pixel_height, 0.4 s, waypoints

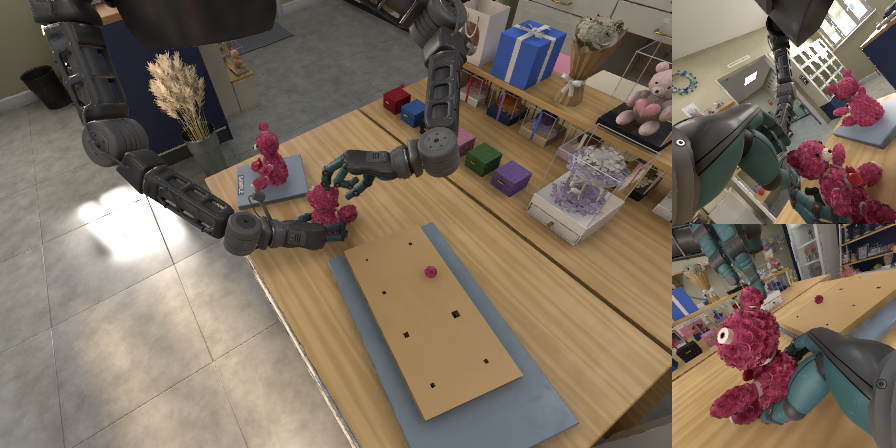R -86 692 565, 37 58 72, 89 0 -46, 74, tips 18 1 124, 25 89 126, 6 92 125, -10 43 55. L -43 558 549, -59 80 -5, 80 58 -13, 38, tips 14 -20 124, 24 -73 125, 5 -73 125, -10 -41 63. Base. Camera 729, -7 78 63, 100 9 0

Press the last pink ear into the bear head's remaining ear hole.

R326222035500500500485t503556486i497471497m500472495r500500500 L363189198493498487499t500499500i500500500m502500500r500501503 B500500500
